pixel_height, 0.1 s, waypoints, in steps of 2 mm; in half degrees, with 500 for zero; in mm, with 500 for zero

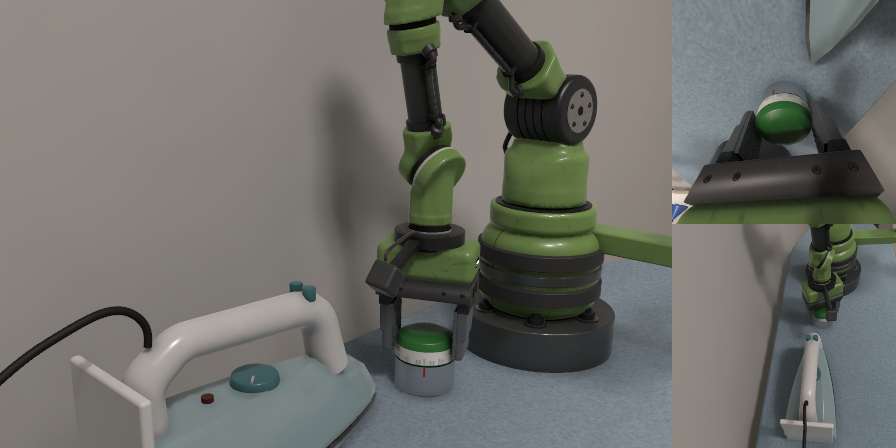R 92 289 664, 0 100 0, -94 0 33, 60. Camera 1221, 0 25 97, 100 0 0

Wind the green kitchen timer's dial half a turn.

R425341464500499500490
